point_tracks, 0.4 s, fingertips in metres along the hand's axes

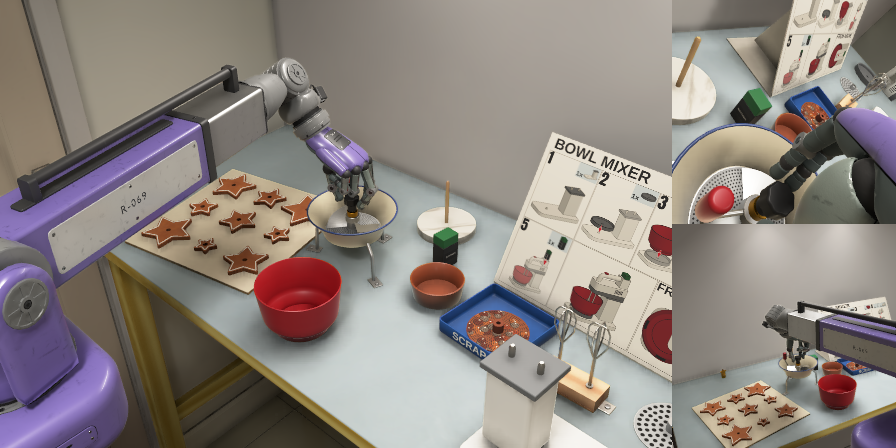R 27 -47 1316, 4 83 56, 88 23 -42, 32, tips 15 24 122, 23 72 123, 6 71 123, -8 30 71, -18 31 64. Base. Camera 1683, -5 -83 -56
0: (348.0, 134.6, 1.250)
1: (337.2, 192.9, 1.327)
2: (363.7, 199.4, 1.305)
3 thumb: (0.015, 0.024, 0.122)
4 index: (0.023, 0.072, 0.123)
5 middle: (0.006, 0.071, 0.123)
6 ring: (-0.008, 0.030, 0.071)
7 little: (-0.018, 0.031, 0.064)
base: (0.000, 0.000, 0.000)

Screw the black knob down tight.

0: (346.9, 135.0, 1.249)
1: (336.3, 200.0, 1.309)
2: (363.4, 192.9, 1.323)
4 index: (0.023, 0.071, 0.123)
5 middle: (0.006, 0.070, 0.123)
6 ring: (-0.009, 0.032, 0.078)
7 little: (-0.018, 0.033, 0.070)
